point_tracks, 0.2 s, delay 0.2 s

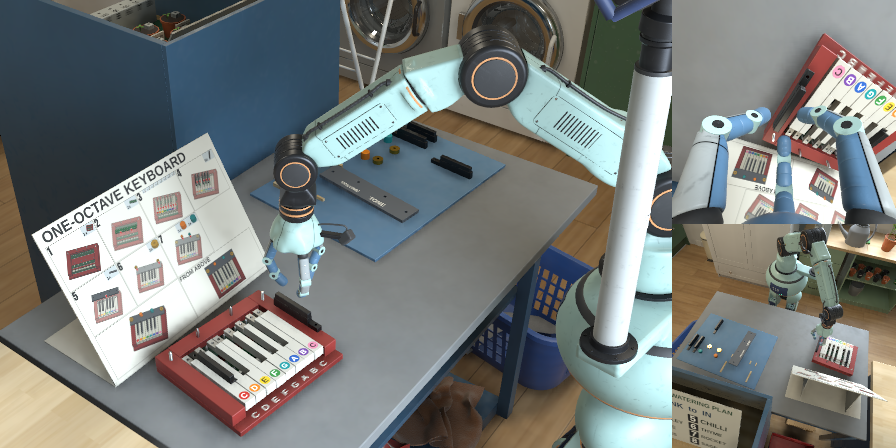R -70 103 1601, -1 81 59, -68 42 -60, 36, tips 0 -26 147, 22 13 147, -22 13 147. Base. Camera 1140, 1 -81 -59
0: (295.6, 226.3, 1.531)
1: (307.2, 272.8, 1.618)
2: (285.4, 287.2, 1.584)
3: (0.000, -0.026, 0.147)
4: (0.022, 0.013, 0.147)
5: (-0.022, 0.013, 0.147)
base: (0.000, 0.000, 0.000)

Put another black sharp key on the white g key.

0: (290.2, 241.7, 1.533)
1: (299.8, 289.1, 1.616)
2: (283.8, 300.0, 1.591)
3: (0.000, -0.018, 0.146)
4: (0.014, 0.008, 0.145)
5: (-0.015, 0.008, 0.145)
